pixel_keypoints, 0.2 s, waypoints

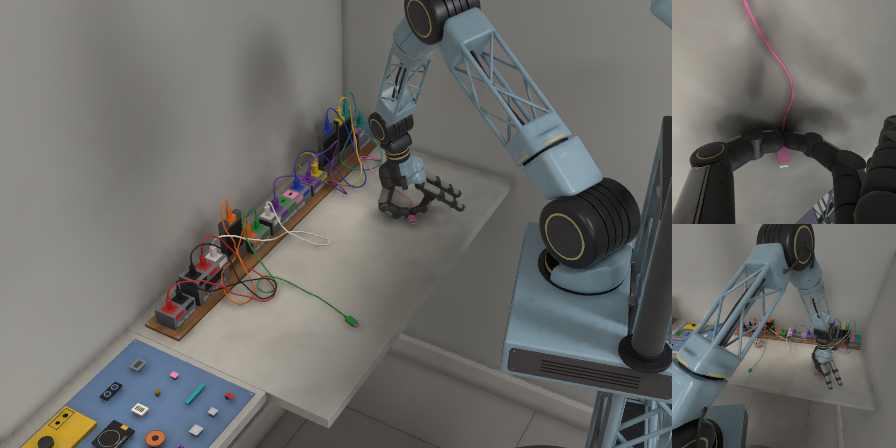R 191 -25 2421, 22 79 58, 97 -21 -8, 0, tips 0 -12 158, 30 125 157, 0 8 160, -30 124 157. Base. Camera 2290, -2 -79 -61

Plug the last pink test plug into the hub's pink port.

R565428500569486500579483500t500519486i500486512m500468474r500487510 B500500501
